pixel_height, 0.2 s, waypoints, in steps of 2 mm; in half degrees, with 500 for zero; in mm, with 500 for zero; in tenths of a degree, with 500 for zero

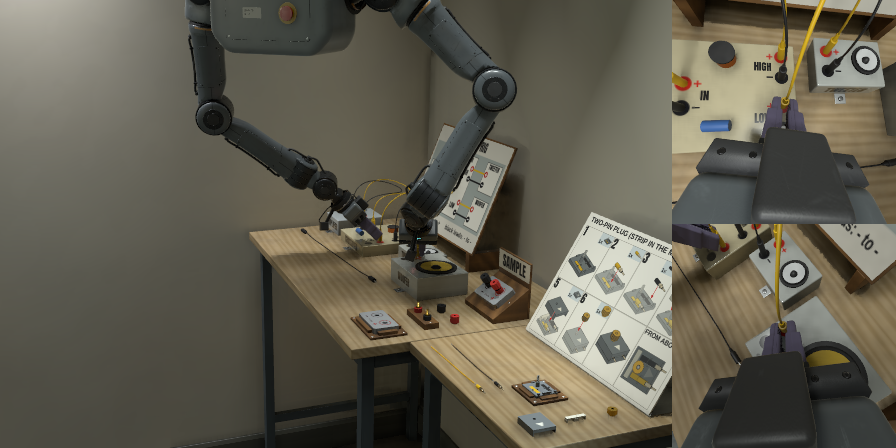R 213 674 2116, 7 71 70, 99 0 -10, 10. L 115 699 2348, 70 70 11, 16 -1 -99, 10. Base. Camera 1580, 0 27 96, 100 0 0

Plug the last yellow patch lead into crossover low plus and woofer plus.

R416252449497499500490 L373236435500500503490 B500500500
